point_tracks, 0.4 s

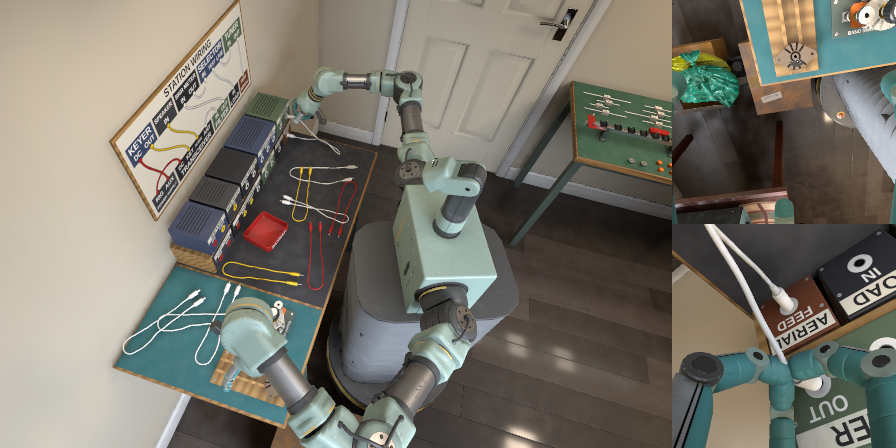R -153 -412 1563, -51 35 79, -85 -9 -51, 0, tips 0 -1 132, 9 6 132, -7 2 132. L -157 300 850, -5 56 83, -6 -83 55, 142, tips 0 82 147, 71 -41 147, -71 -41 147. Base. Camera 1190, 5 -56 -83
0: (309.9, 99.6, 1.468)
1: (298.1, 118.3, 1.568)
2: (293.5, 117.2, 1.557)
3: (0.000, -0.001, 0.132)
4: (0.009, 0.006, 0.132)
5: (-0.007, 0.002, 0.132)
10: (254.9, 346.9, 0.751)
11: (263.0, 326.7, 0.895)
12: (259.5, 404.9, 0.805)
13: (0.000, 0.082, 0.147)
14: (0.071, -0.041, 0.147)
15: (-0.071, -0.041, 0.147)
base: (0.000, 0.000, 0.000)

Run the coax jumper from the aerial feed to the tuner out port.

0: (309.1, 99.6, 1.469)
1: (298.2, 118.5, 1.570)
2: (291.9, 116.9, 1.556)
3: (0.000, 0.015, 0.120)
4: (-0.009, -0.005, 0.115)
5: (0.009, -0.006, 0.116)
10: (254.4, 346.8, 0.751)
11: (262.6, 326.6, 0.895)
12: (259.1, 404.8, 0.806)
base: (0.000, 0.000, 0.001)
